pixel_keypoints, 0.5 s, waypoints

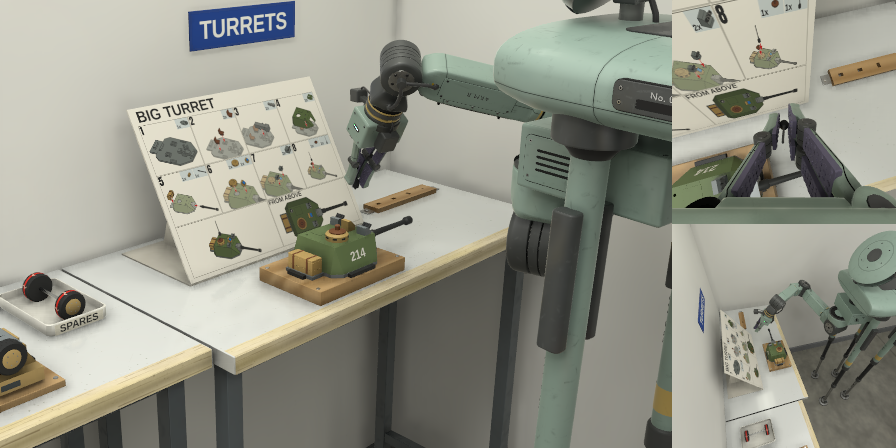R 37 -90 1660, -27 66 70, 85 -17 49, 10. Base. Camera 612, 2 -94 -34

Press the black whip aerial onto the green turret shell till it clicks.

R502368426478455424488452422 B500500500
